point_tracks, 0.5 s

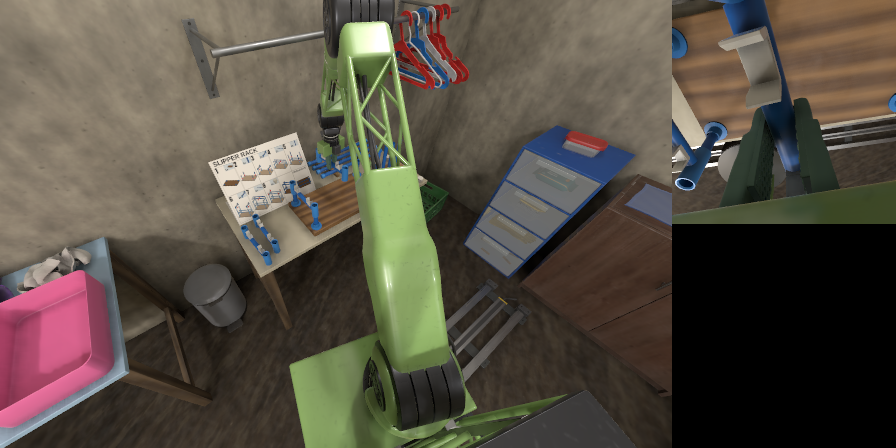R -20 -251 1138, 0 66 75, 77 -48 42, 19. Base. Camera 890, 0 -66 -75
0: (330.1, 142.9, 1.048)
1: (327.2, 168.6, 1.130)
2: (333.9, 165.3, 1.146)
base: (0.000, 0.000, 0.000)

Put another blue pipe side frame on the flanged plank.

0: (330.0, 142.8, 1.048)
1: (328.8, 167.7, 1.134)
2: (332.3, 166.0, 1.142)
base: (0.036, -0.119, -0.057)
